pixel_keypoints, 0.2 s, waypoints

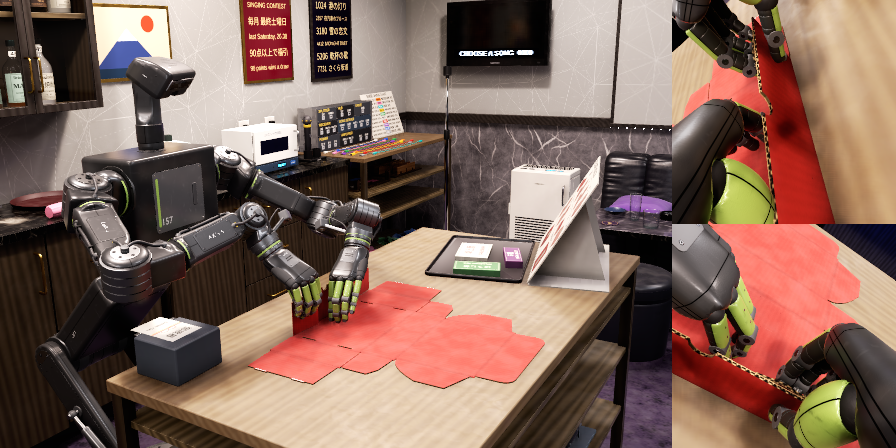R -65 179 1493, 12 92 37, 84 11 -53, 4, tips 13 39 122, 21 59 124, 4 57 124, -12 56 122, -28 58 109. L 16 190 1581, 3 97 23, 38 -22 90, 93, tips 14 6 124, 21 -101 126, 4 -103 126, -12 -103 122, -28 -102 104. Base. Camera 592, -3 -97 -25

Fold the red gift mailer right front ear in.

R463547501465621502476623500t500498500i500502500m500502500r500502500l500503500 L505542497515606496498630502t501493501i500504499m500508500r500509500l500506503 B500500500
